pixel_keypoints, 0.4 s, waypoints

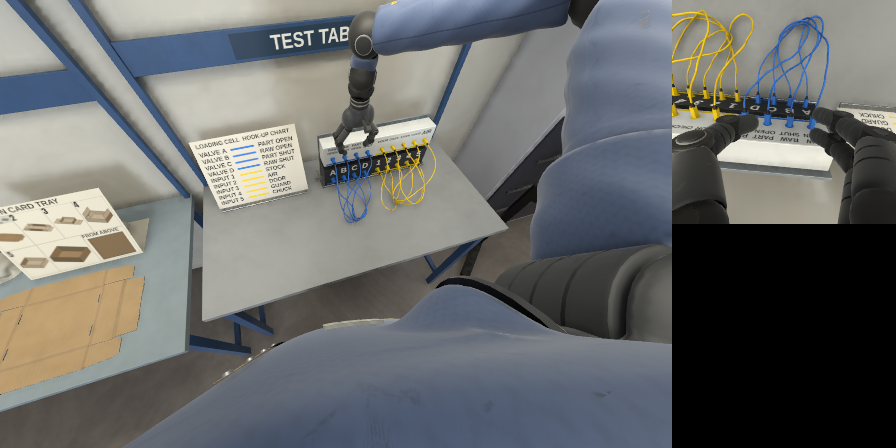R 72 -301 861, 0 42 91, -95 28 -13, 68, tips 0 -44 171, 15 46 175, -15 46 175. Base. Head -17 57. Camera 850, 0 -53 -85

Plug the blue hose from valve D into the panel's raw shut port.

R547343440549370460524379455t500492505i500504503m500505503 B500500501 E501500
